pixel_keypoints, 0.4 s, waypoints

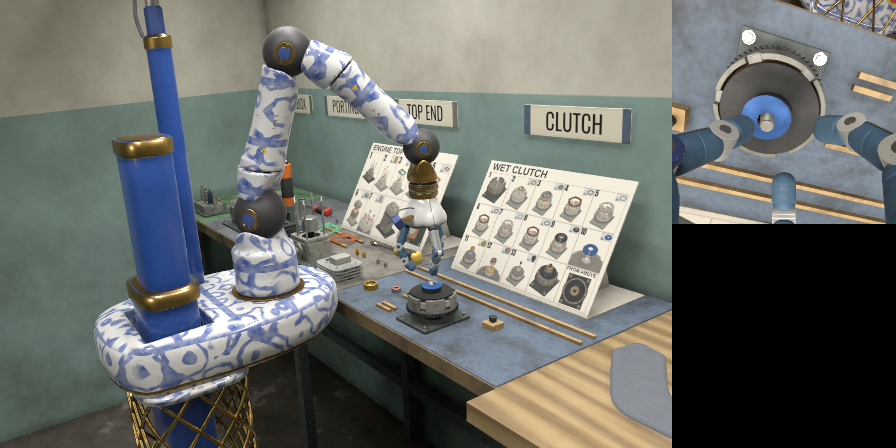R 192 86 1355, 8 96 26, -30 -23 93, 46, tips 0 -31 146, 26 16 146, -27 15 146. Base. Camera 580, -8 -96 -27

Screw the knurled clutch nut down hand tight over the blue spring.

R545470594557550595540539591t500500500i500500500m500500500 B500500500
